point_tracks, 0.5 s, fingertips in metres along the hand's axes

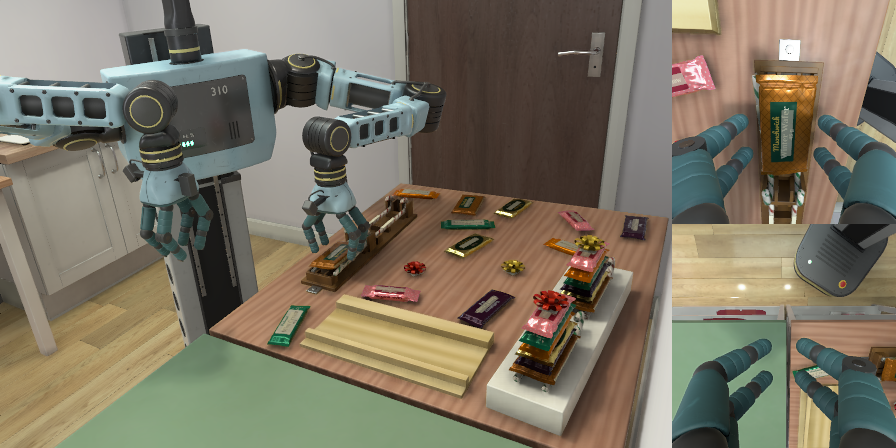R -245 33 885, 8 91 41, 52 -39 76, 22, tips 18 -19 131, 19 19 131, -19 19 131, -19 -20 131. L 2 43 1095, 8 91 41, -86 -14 49, 65, tips 18 40 131, 19 -42 131, -19 -40 131, -19 39 131. Base. Camera 544, -8 -91 -41
0: (164.9, 172.3, 0.836)
1: (170.7, 249.6, 0.869)
2: (190.1, 238.4, 0.901)
3 thumb: (0.018, -0.019, 0.131)
4 index: (0.019, 0.019, 0.131)
5 middle: (-0.019, 0.019, 0.131)
6 ring: (-0.019, -0.020, 0.131)
10: (330.7, 187.7, 1.046)
11: (317.7, 241.7, 1.116)
12: (355.0, 248.5, 1.074)
13 thumb: (0.018, 0.040, 0.131)
14 index: (0.019, -0.042, 0.131)
15 middle: (-0.019, -0.040, 0.131)
16 ring: (-0.019, 0.039, 0.131)
base: (0.000, 0.000, 0.000)

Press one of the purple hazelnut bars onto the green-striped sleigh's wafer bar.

0: (164.6, 172.4, 0.836)
1: (170.5, 249.7, 0.869)
2: (190.0, 238.5, 0.901)
10: (371.7, 183.5, 0.989)
11: (353.8, 248.4, 1.029)
12: (396.5, 239.8, 1.047)
14 index: (0.019, -0.040, 0.131)
15 middle: (-0.019, -0.039, 0.131)
16 ring: (-0.019, 0.040, 0.131)
